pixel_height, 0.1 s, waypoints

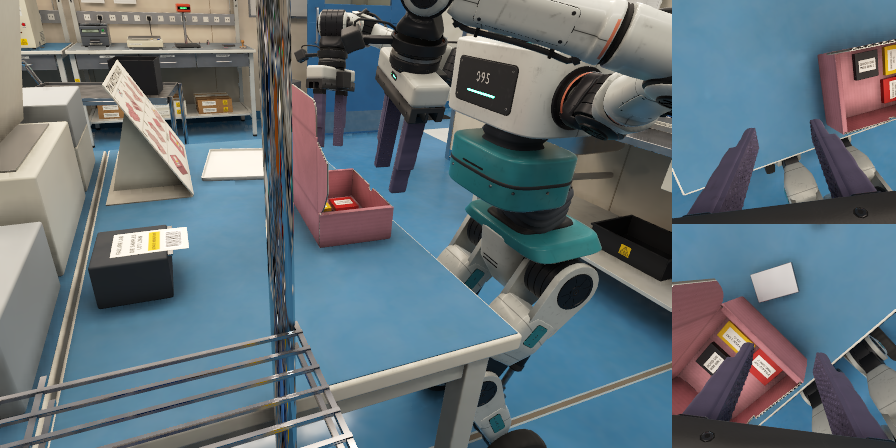R -8 299 1038, -2 98 -22, 59 18 79, 64. L 90 229 643, -7 96 25, -27 -26 93, 56. Base. Camera 431, 1 45 89, 100 -3 0

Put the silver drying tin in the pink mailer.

R319142119485555484500 L389170201500500500500 B500500500
